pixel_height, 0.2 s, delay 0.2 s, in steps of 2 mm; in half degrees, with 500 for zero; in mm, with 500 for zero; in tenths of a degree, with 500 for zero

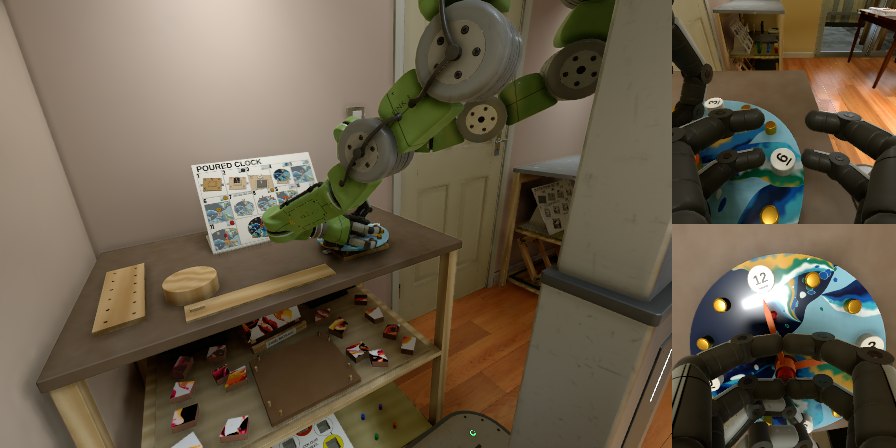R 24 303 845, -5 100 9, 96 3 27, 0, tips 18 -7 130, 18 6 130, -18 8 123, -18 -7 123. L 82 301 754, 87 29 40, 42 0 -91, 30, tips 18 23 131, 18 -23 131, -18 -23 130, -18 23 131. Base. Camera 1211, -2 34 94, 100 5 0

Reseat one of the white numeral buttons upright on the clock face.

R351229441502500498500t500502499i500497499m500496506r500503507 L372236448500500500501t500500500i500500500m500500500r500500500 B500500500
